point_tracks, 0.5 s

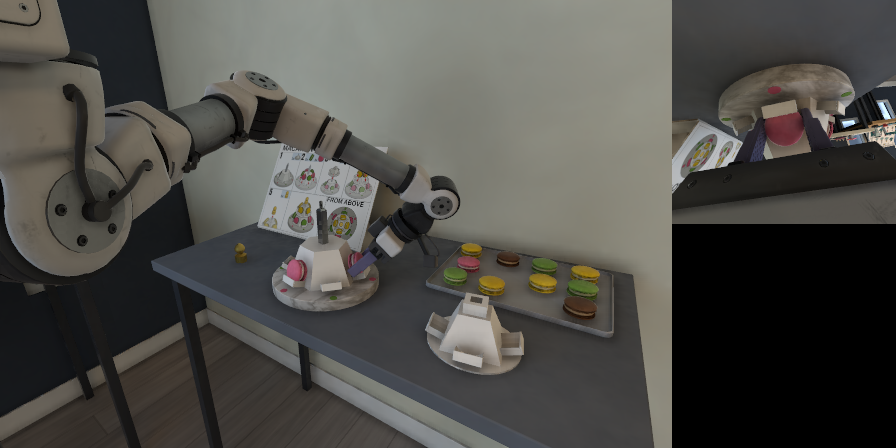R 49 87 730, -63 61 48, -35 33 -88, 47. Base. Camera 1225, -5 -94 -32
0: (398.0, 230.1, 0.673)
1: (362.0, 257.1, 0.759)
2: (353.0, 270.5, 0.700)
base: (0.000, 0.000, 0.000)

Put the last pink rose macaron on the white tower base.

0: (398.5, 230.0, 0.672)
1: (363.5, 255.9, 0.765)
2: (352.6, 272.3, 0.693)
